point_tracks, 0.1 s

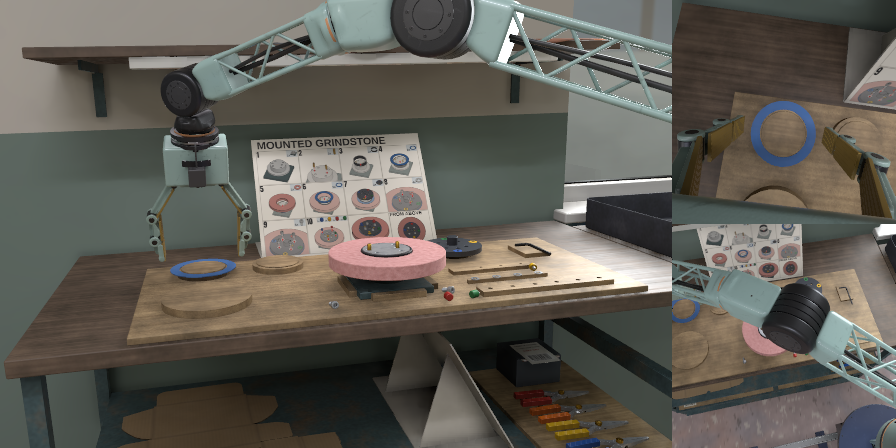R -278 56 1296, -4 89 45, 98 -6 20, 146. Base. Camera 381, -3 -98 -21
0: (197.8, 197.1, 1.242)
1: (159.6, 252.5, 1.279)
2: (241.4, 247.2, 1.313)
base: (0.000, 0.000, 0.000)

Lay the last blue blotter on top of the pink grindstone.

0: (197.7, 197.6, 1.243)
1: (159.6, 252.8, 1.280)
2: (241.3, 247.6, 1.314)
